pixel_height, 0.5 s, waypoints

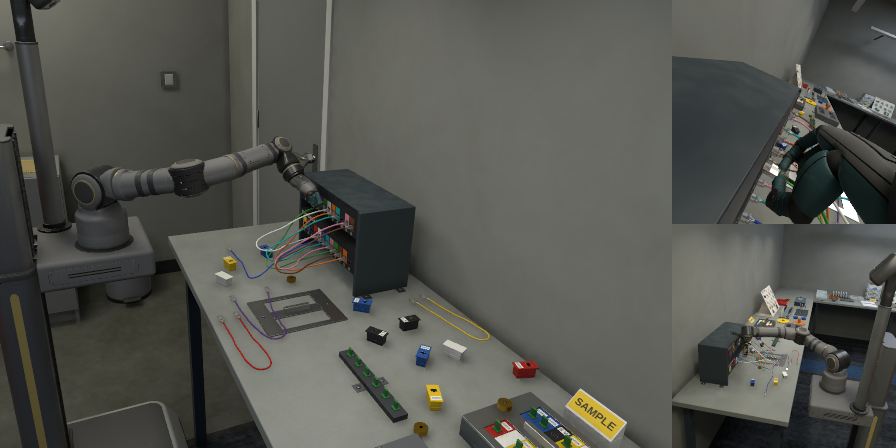R -24 522 1454, 42 91 4, 35 -12 -93, 2, tips 14 28 91, 16 47 93, 5 38 52. Base. Camera 706, 2 36 93, 100 -5 0

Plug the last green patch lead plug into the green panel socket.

R319209183495502497498t501506497i501493496m500500500 B500500500
